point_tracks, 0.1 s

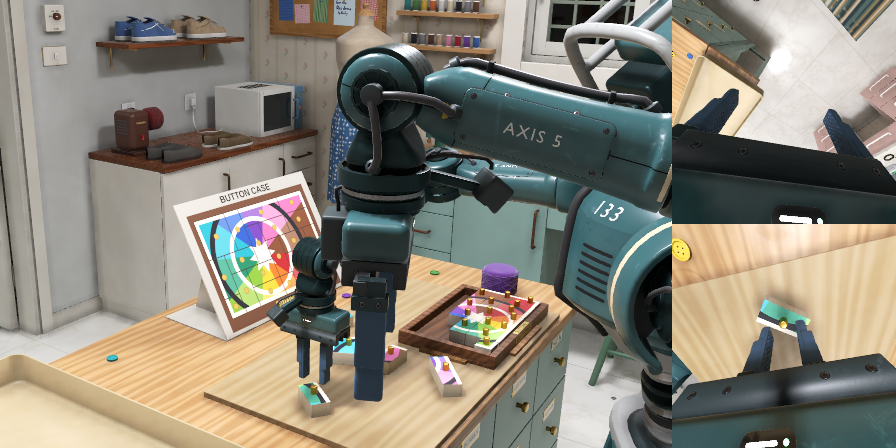R -37 255 1316, -2 96 30, -85 -17 49, 30. L 33 100 622, -2 96 30, -14 29 -95, 110. Base. Camera 1569, 2 -95 -30
0: (314.2, 307.1, 1.280)
1: (325.9, 375.8, 1.303)
2: (301.1, 368.0, 1.328)
10: (381.4, 203.8, 0.587)
11: (367.0, 385.9, 0.561)
12: (382.4, 314.3, 0.684)
base: (0.000, 0.000, 0.000)

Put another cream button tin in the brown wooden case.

0: (314.4, 307.7, 1.280)
1: (325.9, 376.4, 1.303)
2: (301.2, 368.5, 1.328)
10: (381.3, 204.1, 0.587)
11: (366.9, 386.3, 0.561)
12: (382.3, 314.5, 0.684)
